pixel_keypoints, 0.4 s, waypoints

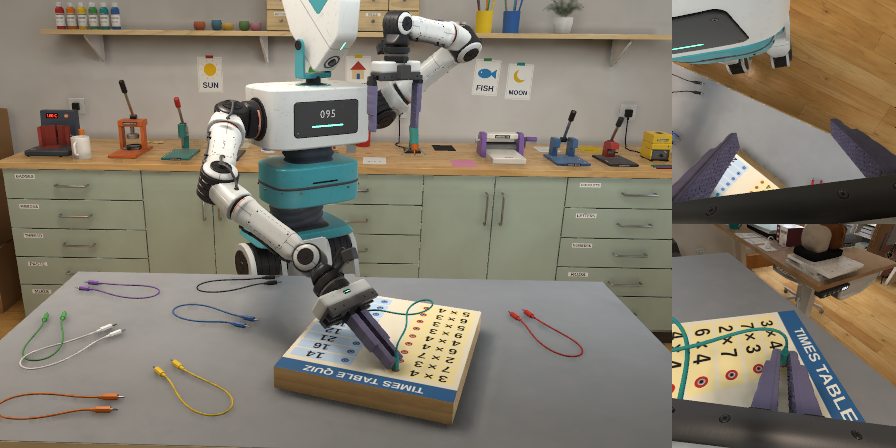R 104 252 1156, 61 69 -40, -69 22 -69, 11. L 154 -264 1647, -1 95 30, 85 -15 50, 128. Base. Camera 660, 1 -95 -30

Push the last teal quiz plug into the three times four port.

R515626500560691504547703498 L558283500 B500500500
